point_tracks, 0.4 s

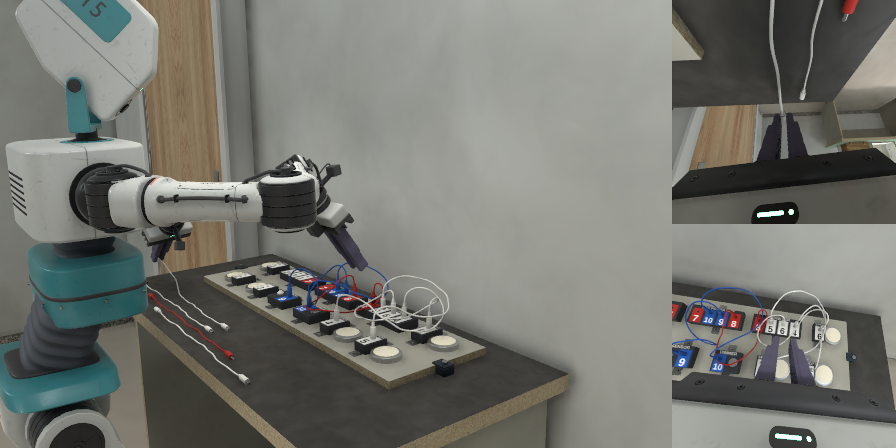R 47 85 1391, 51 72 48, 56 14 -81, 18. L -532 96 1890, -41 55 73, -77 22 -60, 10. Base. Camera 554, -3 -98 -21
0: (328.3, 222.2, 1.334)
1: (351.2, 259.9, 1.406)
2: (361.6, 263.3, 1.375)
10: (165.1, 233.7, 1.802)
11: (151.8, 256.5, 1.881)
12: (161.3, 253.9, 1.899)
base: (0.000, 0.000, 0.000)

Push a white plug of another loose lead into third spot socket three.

0: (328.5, 222.2, 1.334)
1: (351.3, 259.9, 1.406)
2: (361.7, 263.3, 1.375)
10: (175.9, 213.3, 1.776)
11: (167.3, 244.2, 1.846)
12: (172.9, 241.7, 1.860)
